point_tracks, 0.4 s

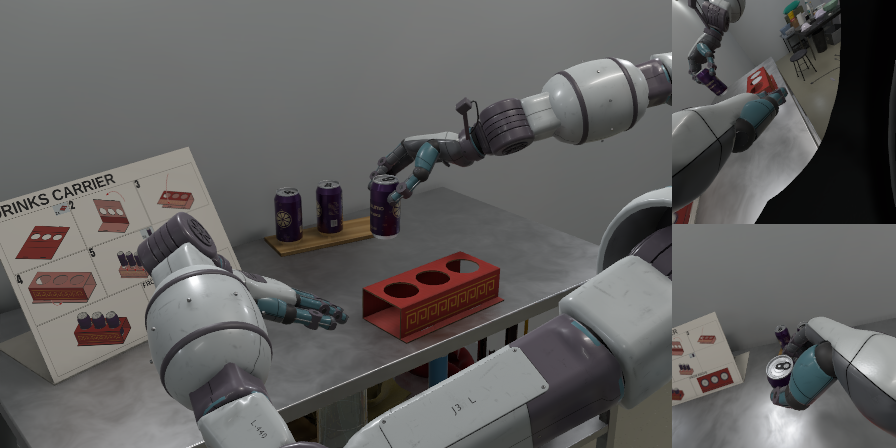R 96 -64 1610, -68 73 -5, -41 -33 85, 50, tips 22 21 153, 30 90 154, 6 92 154. L -91 207 1307, 10 91 40, -79 32 -52, 35, tips 73 -128 92, 37 -177 120, 6 -190 126. Base. Camera 1530, -2 -93 -37
0: (428.6, 143.2, 1.616)
1: (394.4, 194.7, 1.581)
2: (377.3, 183.7, 1.639)
3: (0.022, 0.021, 0.153)
4: (0.030, 0.090, 0.154)
5: (0.006, 0.092, 0.154)
10: (264.8, 289.0, 1.259)
11: (260.5, 364.9, 1.293)
12: (290.1, 350.5, 1.321)
13: (0.073, -0.128, 0.092)
14: (0.037, -0.177, 0.120)
15: (0.006, -0.190, 0.126)
base: (0.000, 0.000, 0.000)

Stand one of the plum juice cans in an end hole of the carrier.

0: (437.6, 157.4, 1.531)
1: (403.3, 212.1, 1.496)
2: (386.3, 202.9, 1.541)
3: (0.025, 0.060, 0.143)
4: (0.029, 0.066, 0.148)
5: (0.006, 0.077, 0.150)
10: (264.8, 288.4, 1.258)
11: (260.3, 364.3, 1.292)
12: (290.0, 350.0, 1.320)
14: (0.038, -0.177, 0.119)
15: (0.006, -0.189, 0.126)
